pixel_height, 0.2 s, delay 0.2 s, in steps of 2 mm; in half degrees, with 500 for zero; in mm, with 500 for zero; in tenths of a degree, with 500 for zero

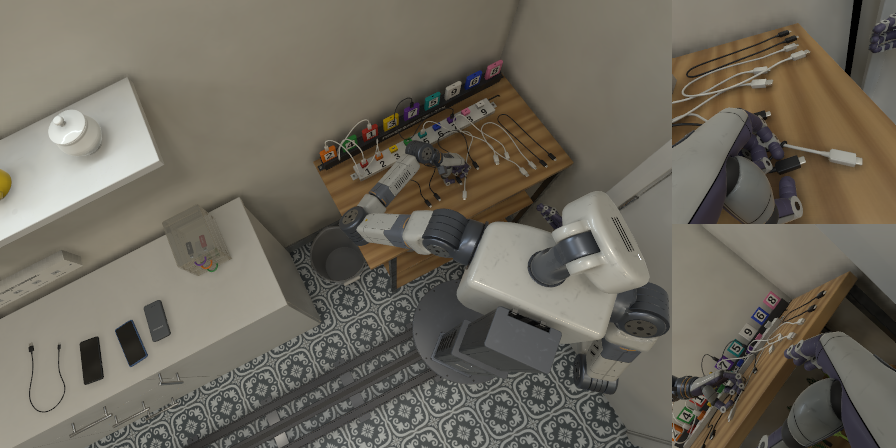R 482 1415 453, -92 -2 40, 40 -2 92, 96, tips 15 -12 123, 21 106 124, 4 106 125, -13 107 122, -28 104 102. L 244 1440 629, 21 90 -38, -88 0 -48, 10, tips 17 -29 107, 17 -65 108, 6 -43 74, -10 -40 66, -22 -39 59. Base. Camera 2256, -13 94 32, 99 13 0

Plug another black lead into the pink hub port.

R536221421r500500500 L456180406500500500495t500497500i500504500m500500500r500500500l500500500 B500500500
